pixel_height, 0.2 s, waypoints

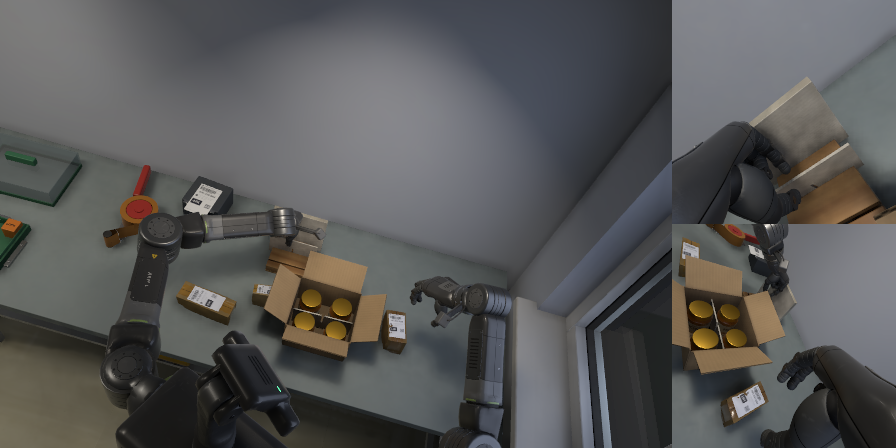R 405 1126 664, 0 100 0, -53 0 85, 55, tips 15 12 125, 24 82 126, 6 82 126, -10 40 66, -21 39 59. L 78 1295 970, 0 100 0, -22 0 -97, 10, tips 15 -29 124, 16 -64 126, 7 -44 74, -10 -40 66, -21 -39 59. Base. Camera 1387, 13 77 62, 99 -16 0

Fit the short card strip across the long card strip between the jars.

R425310261500500500501t500500500i500500500m500500500r500500500l500500500 L290238089500500500499t500500500i500500500m500500500r500500500l500500500 B500500500
